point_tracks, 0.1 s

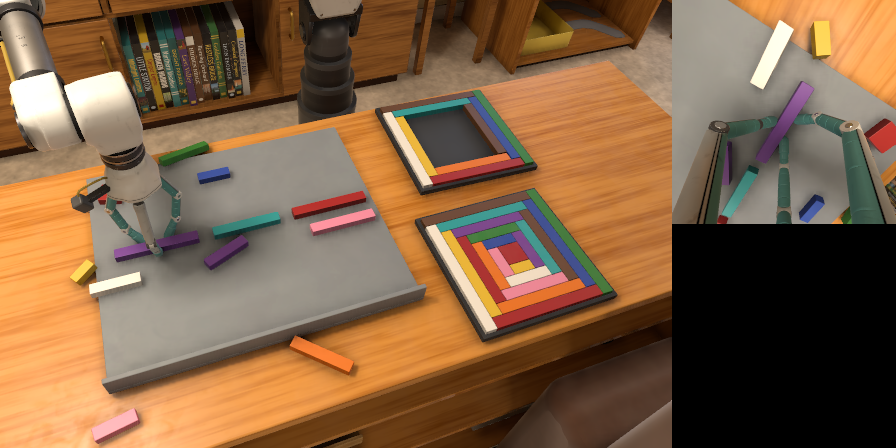R -306 31 929, -4 62 78, -33 -74 58, 28, tips 0 -17 200, 19 11 200, -19 11 200. Base. Camera 776, 4 -63 -78
0: (138.0, 194.5, 0.836)
1: (157.3, 252.3, 0.916)
2: (153.4, 230.7, 0.943)
3: (0.000, -0.017, 0.200)
4: (0.019, 0.011, 0.200)
5: (-0.019, 0.011, 0.200)
base: (0.000, 0.000, 0.000)

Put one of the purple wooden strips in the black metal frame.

0: (137.7, 188.2, 0.827)
1: (156.7, 243.8, 0.911)
2: (153.9, 228.8, 0.930)
3: (0.000, -0.009, 0.198)
4: (0.018, 0.005, 0.199)
5: (-0.018, 0.004, 0.199)
